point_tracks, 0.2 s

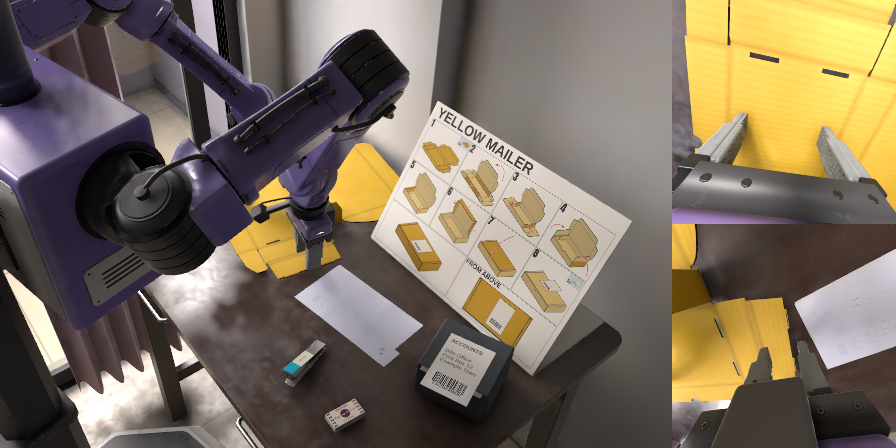R -53 56 1312, -4 68 73, 44 67 -60, 36. L -162 -80 1497, 0 74 67, 90 -30 33, 91. Base. Camera 957, 0 -74 -67
0: (307.8, 208.5, 1.224)
1: (301.0, 242.6, 1.329)
2: (313.4, 263.3, 1.295)
10: (255.6, 139.8, 1.416)
11: (283.5, 178.6, 1.515)
12: (235.7, 192.8, 1.479)
base: (0.000, 0.000, 0.000)

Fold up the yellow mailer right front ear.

0: (295.4, 207.5, 1.223)
1: (289.5, 241.9, 1.328)
2: (301.6, 262.5, 1.294)
10: (255.7, 143.0, 1.422)
11: (283.4, 181.6, 1.520)
12: (235.7, 195.7, 1.484)
